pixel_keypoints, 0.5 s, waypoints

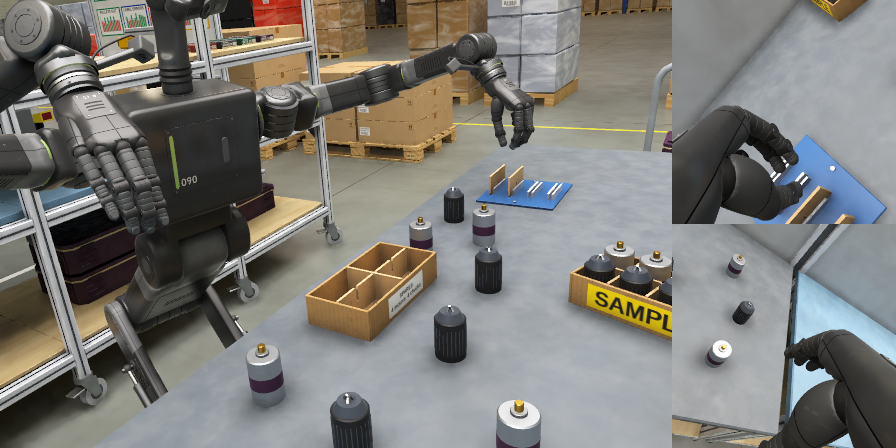R -236 -20 671, 9 93 36, 66 21 -72, 96, tips 15 -12 123, 21 106 124, 4 106 125, -13 107 122, -28 104 102. L 382 -182 1257, 8 94 34, -62 -22 76, 15, tips 15 -31 125, 24 -61 126, 6 -61 125, -10 -41 65, -22 -39 60. Base. Camera 456, -9 -93 -36

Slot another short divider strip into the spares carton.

R275321500t500500500 L684314557677390552689392561t500500500i500500500m500501500r500500500l500500500 B500500500
